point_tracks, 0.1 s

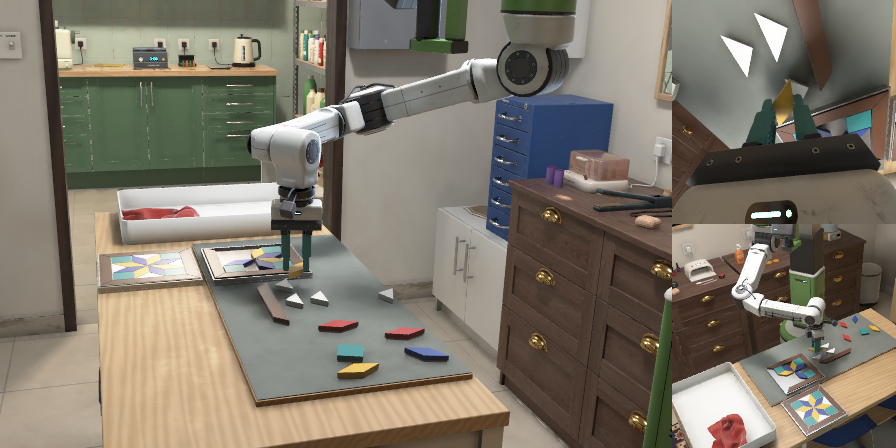R -77 76 1504, -2 96 28, -100 -1 -6, 27. Base. Camera 565, 2 -96 -28
0: (295.6, 202.2, 1.469)
1: (307.3, 262.2, 1.505)
2: (282.8, 262.1, 1.502)
base: (0.000, 0.000, 0.000)

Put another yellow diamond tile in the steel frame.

0: (276.7, 197.2, 1.502)
1: (287.6, 255.7, 1.539)
2: (265.6, 256.2, 1.533)
